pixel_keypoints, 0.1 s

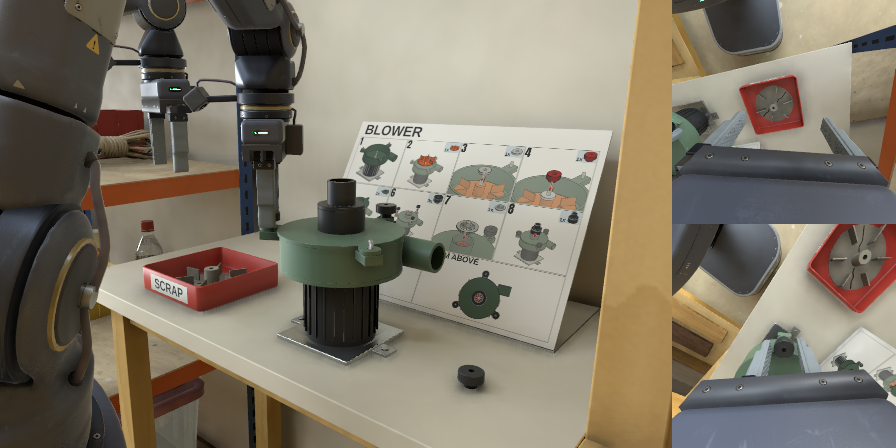R -86 -13 692, 0 97 23, -1 -23 97, 36. L -259 -99 840, 0 97 22, -53 -19 83, 110. Base. Camera 304, 0 -97 -23

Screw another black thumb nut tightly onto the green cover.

R430342499441490504425478494 L328285500323399500346410500
